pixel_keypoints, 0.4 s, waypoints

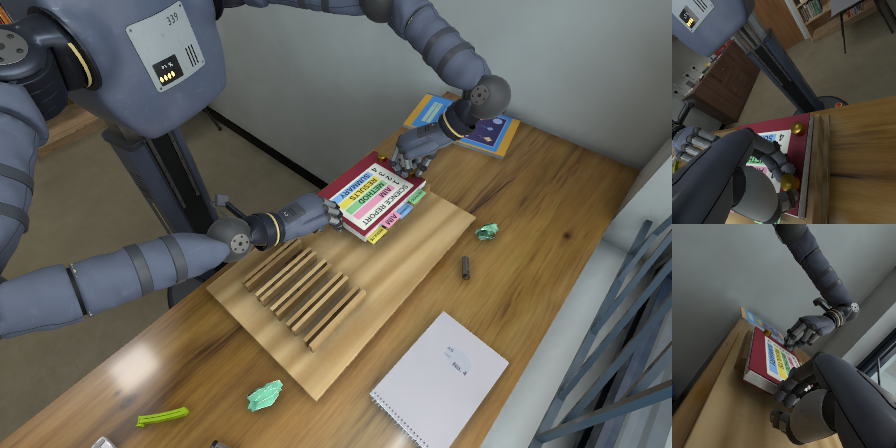R -25 -3 750, 42 30 86, 68 -73 -8, 8, tips 15 35 124, 21 58 125, 4 58 125, -12 59 122, -28 61 109. L 165 -118 803, 2 63 77, 99 10 -10, 14, tips 14 -31 124, 23 -60 125, 6 -59 124, -10 -43 56, -22 -42 51. Camera 630, -3 -62 -78

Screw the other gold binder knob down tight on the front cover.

R456465501483502501490490501t500500500i500500500m500500500l500500500 L581349501582419501564416503t499502500i500497500m500497500r500500500l500500500
